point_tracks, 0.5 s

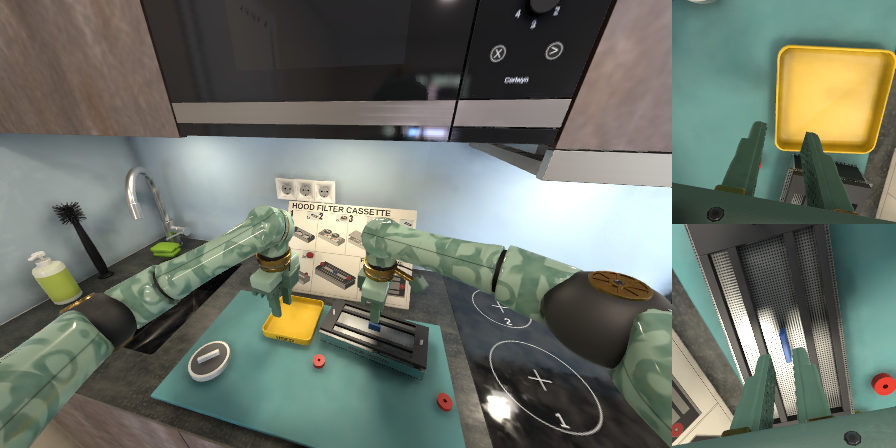R 96 214 537, 2 90 44, -40 41 -82, 16. L -127 192 528, 0 89 45, 40 -41 82, 30. Base. Camera 538, 0 -89 -45
0: (378.5, 272.2, 0.484)
1: (377.0, 306.8, 0.551)
2: (373.3, 317.9, 0.522)
10: (274.7, 262.9, 0.474)
11: (287.1, 297.0, 0.549)
12: (274.5, 312.1, 0.508)
base: (0.000, 0.000, 0.000)

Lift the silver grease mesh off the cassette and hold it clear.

0: (376.6, 284.3, 0.498)
1: (375.4, 316.7, 0.566)
2: (371.7, 327.8, 0.537)
